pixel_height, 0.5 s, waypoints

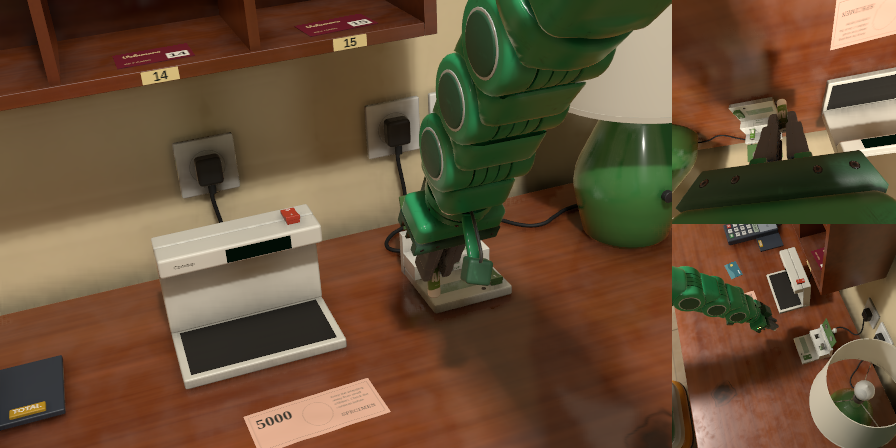R 70 498 810, -16 87 47, -95 -1 -31, 13. Camera 619, -4 48 88, 100 8 0

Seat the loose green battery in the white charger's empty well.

R428211110501500500487
